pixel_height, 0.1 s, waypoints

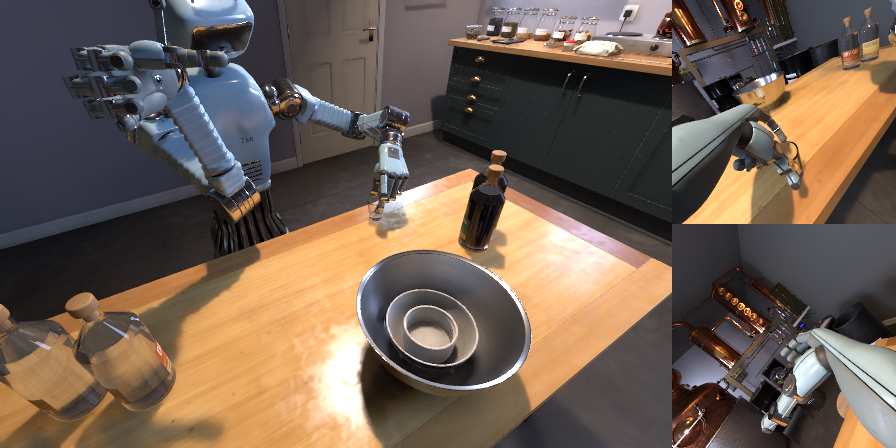R -168 56 353, 95 -5 -30, -31 -9 -95, 108, tips 16 23 126, 25 155 127, 7 155 127, -11 156 122, -28 156 103. L 93 467 712, -30 95 -6, -5 5 100, 39, tips 16 -44 128, 17 -131 128, 7 -69 81, -9 -63 71, -21 -60 62. Camera 526, -2 61 79, 100 4 0

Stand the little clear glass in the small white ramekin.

R174064470 L375199060500500500492t500494500i500503500m500500500r500499500l500500500
